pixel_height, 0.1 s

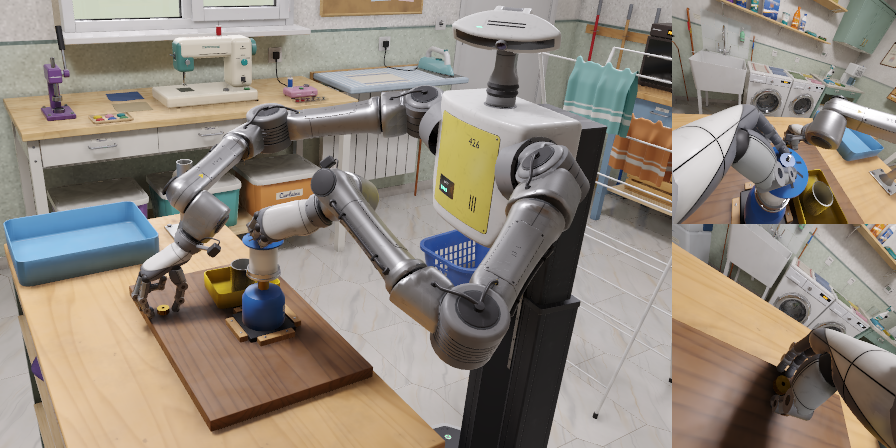R -343 777 1242, 0 100 0, -94 -1 -35, 36, tips 14 24 134, 25 77 135, 7 77 135, -11 44 71. L -122 567 1211, -36 64 68, 88 -2 48, 10, tips 15 -30 134, 17 -65 135, 7 -48 69, -11 -46 61. Base. Camera 818, 2 41 91, 100 -4 0

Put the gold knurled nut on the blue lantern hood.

R162307041500500500488t501507500i500491500m500491500r500500501 L261230251500500500501t500501500i500499500m500500501r500500500 B500500500
